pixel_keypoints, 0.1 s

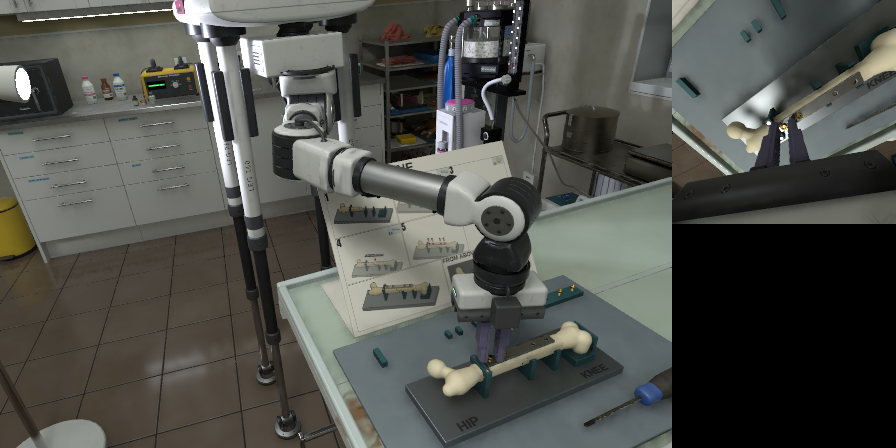R 221 182 632, 7 89 45, 100 -6 -4, 12. Base. Camera 552, -7 -89 -45

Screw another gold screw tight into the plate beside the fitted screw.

R661584500644694490661682510
